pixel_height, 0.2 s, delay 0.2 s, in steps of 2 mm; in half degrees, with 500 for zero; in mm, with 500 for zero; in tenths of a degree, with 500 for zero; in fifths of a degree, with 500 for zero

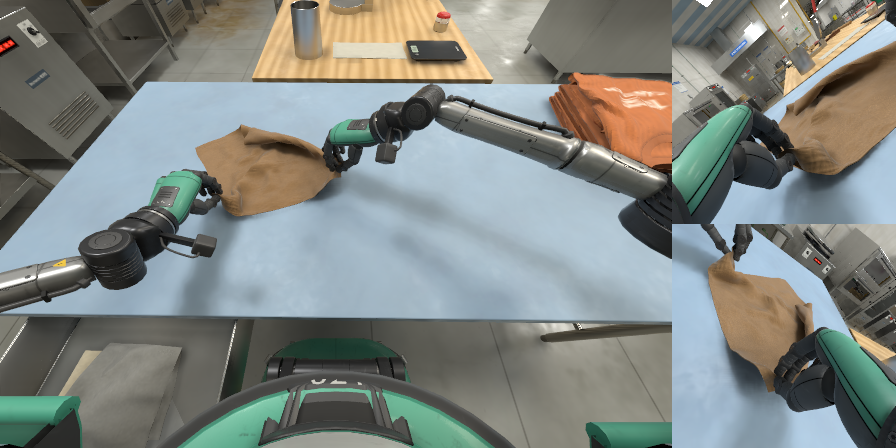R 6 377 384, -16 98 8, -89 -18 42, 0, tips 17 45 121, 21 59 125, 4 59 124, -13 55 122, -28 57 109. L -261 382 304, 3 85 53, -3 53 -85, 0, tips 16 -43 122, 21 -58 125, 4 -56 124, -13 -53 122, -27 -55 109. Base. Head 0 48. Camera 1227, 0 85 52, 100 0 0

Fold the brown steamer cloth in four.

R338165429501501503501t500507497i500493498m499498499r500500500l500500500 L214195423t500491496i499508497m500502499r500500500l500500500 B500500500
